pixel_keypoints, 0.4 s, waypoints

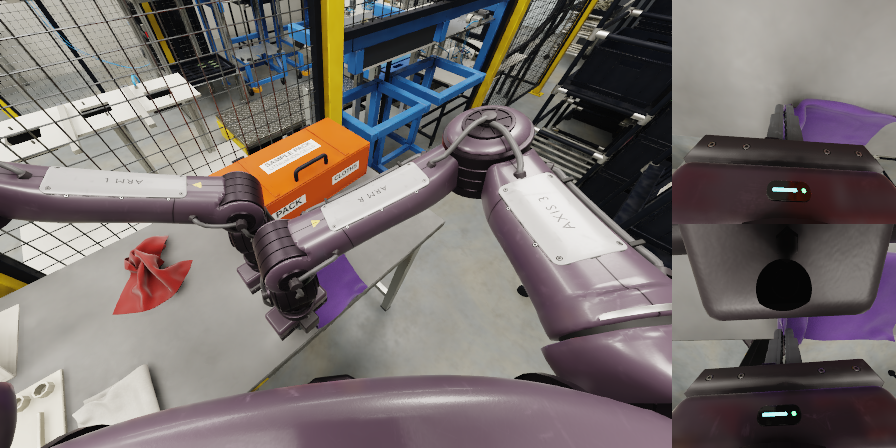R -77 215 551, -5 59 80, 73 -53 43, 4. L -140 153 598, 3 67 74, 75 -50 42, 3. Base. Head -6 53. Camera 621, 0 -60 -80

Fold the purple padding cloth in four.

R476587480473626482479617478 L443523481454569479449574483 B500500500
